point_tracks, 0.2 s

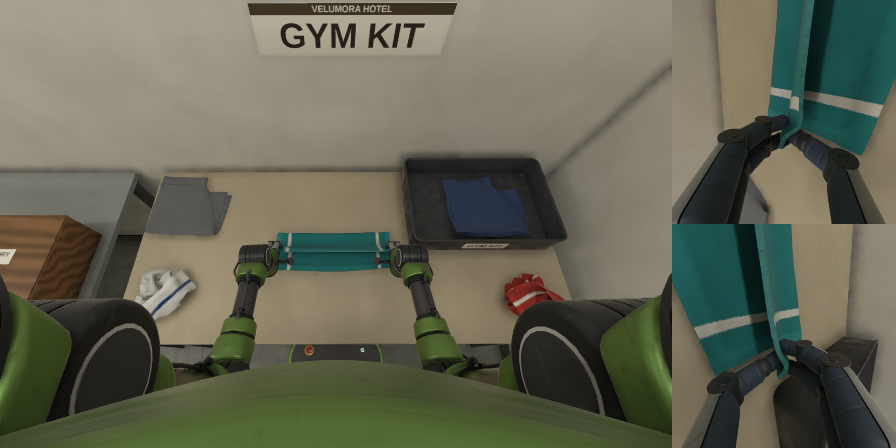R 198 88 1035, -7 -32 94, 0 -95 -33, 0, tips 0 -7 143, 12 2 145, -12 0 145. L -212 88 1034, 6 -32 94, 0 95 33, 0, tips 0 8 145, 12 -3 146, -12 -3 147. Base. Head 0 64. Camera 1028, 0 -44 -90
0: (398.7, 262.4, 0.922)
1: (389.4, 249.8, 1.038)
2: (389.7, 244.8, 1.032)
3: (0.000, -0.007, 0.143)
4: (0.012, 0.002, 0.145)
5: (-0.012, 0.000, 0.145)
10: (267.1, 262.3, 0.921)
11: (276.8, 249.8, 1.038)
12: (276.4, 244.7, 1.031)
13: (0.000, 0.008, 0.145)
14: (0.012, -0.003, 0.146)
15: (-0.012, -0.003, 0.147)
base: (0.000, 0.000, 0.000)
head: (-0.001, 1.117)

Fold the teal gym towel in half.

0: (398.6, 269.7, 0.923)
1: (389.2, 256.5, 1.040)
2: (389.6, 251.4, 1.033)
3: (0.000, 0.020, 0.125)
4: (0.012, -0.019, 0.133)
5: (-0.012, -0.022, 0.132)
10: (266.9, 269.7, 0.923)
11: (276.6, 256.4, 1.039)
12: (276.2, 251.4, 1.033)
13: (0.000, -0.022, 0.125)
14: (0.012, 0.020, 0.132)
15: (-0.012, 0.023, 0.131)
